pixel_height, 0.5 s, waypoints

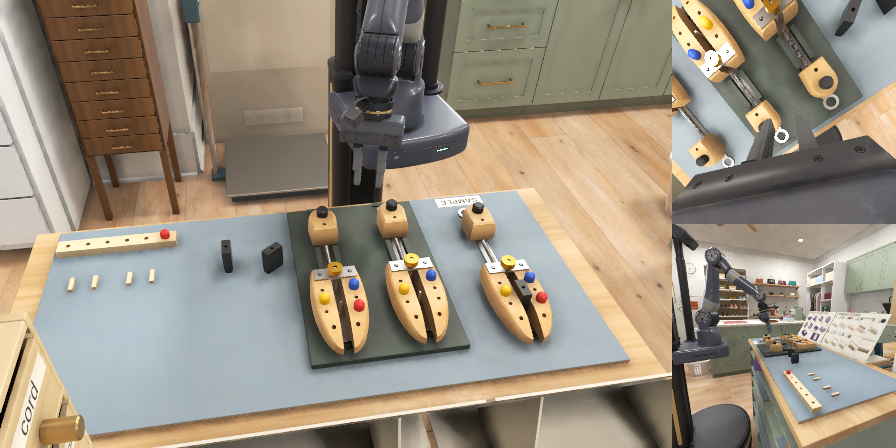R 67 627 878, -4 97 -24, -98 1 19, 30. Base. Camera 766, 1 64 77, 100 -1 0

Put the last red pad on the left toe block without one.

R275181141512532497497 B500500500
